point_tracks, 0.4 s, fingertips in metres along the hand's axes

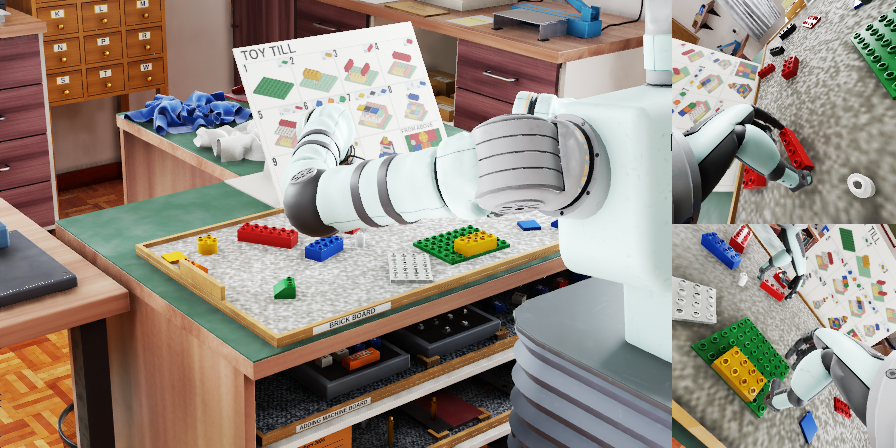R 233 -14 1822, 3 94 33, -68 -22 70, 20, tips 14 16 90, 14 62 91, 5 37 61. L 34 -13 1894, -1 93 37, -42 33 -84, 47, tips 13 1 103, 13 -80 105, 5 -37 62. Camera 723, 1 -93 -37
0: (478.9, 143.2, 1.783)
1: (487.6, 217.3, 1.808)
2: (468.5, 211.8, 1.836)
3 thumb: (0.014, 0.016, 0.090)
4 index: (0.014, 0.062, 0.091)
5 middle: (0.005, 0.037, 0.061)
10: (356.4, 147.5, 1.850)
11: (347.0, 221.7, 1.866)
12: (363.1, 208.7, 1.923)
13 thumb: (0.013, 0.001, 0.103)
14 index: (0.013, -0.080, 0.105)
15 middle: (0.005, -0.037, 0.062)

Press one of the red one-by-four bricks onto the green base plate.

0: (524.9, 119.7, 1.823)
1: (533.0, 191.0, 1.857)
2: (510.9, 187.8, 1.874)
3 thumb: (0.013, 0.018, 0.090)
4 index: (0.014, 0.059, 0.091)
5 middle: (0.005, 0.037, 0.062)
10: (356.6, 151.2, 1.853)
11: (348.7, 224.4, 1.873)
12: (362.5, 213.3, 1.922)
13 thumb: (0.013, -0.006, 0.096)
14 index: (0.013, -0.076, 0.100)
15 middle: (0.005, -0.037, 0.063)
